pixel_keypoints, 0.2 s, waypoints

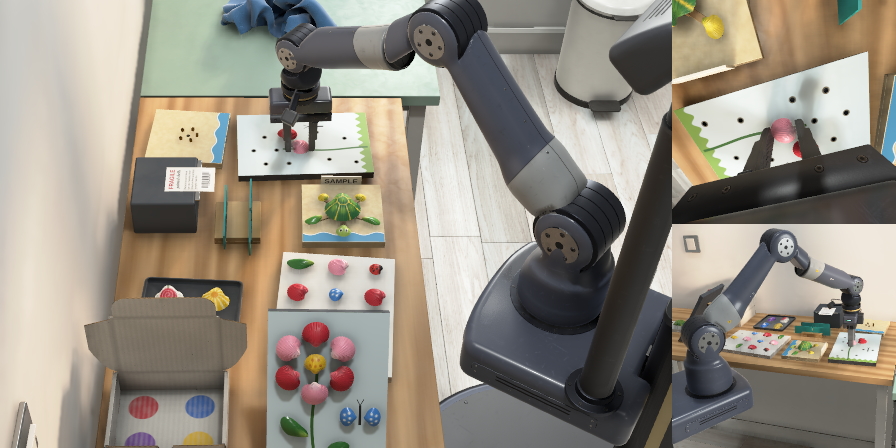R -68 -150 2093, -3 68 73, -100 4 -8, 33. Camera 2230, 4 -70 -72

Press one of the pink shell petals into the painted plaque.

R464311503474383502452385503
